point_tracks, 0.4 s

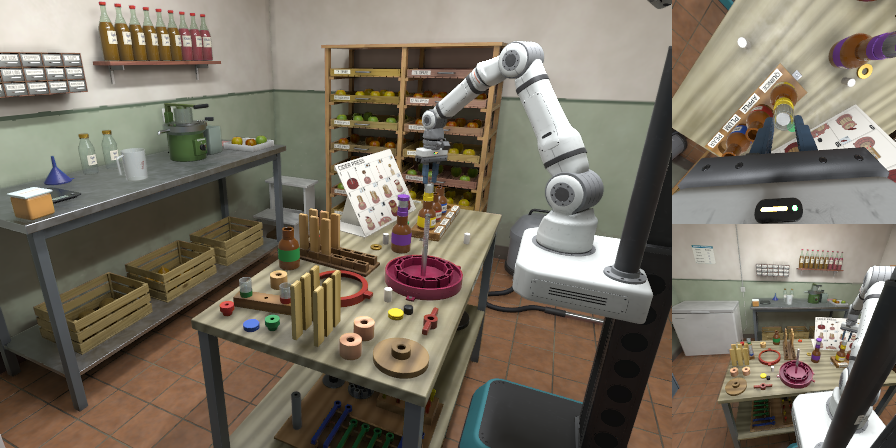R 354 -166 1633, 0 94 35, -92 14 -38, 29. Base. Camera 647, 0 -93 -35
0: (431.2, 147.2, 1.591)
1: (434.1, 178.2, 1.643)
2: (423.2, 179.6, 1.624)
base: (0.000, 0.000, 0.000)

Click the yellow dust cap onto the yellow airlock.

0: (430.4, 139.3, 1.528)
1: (435.6, 171.2, 1.589)
2: (419.8, 173.8, 1.552)
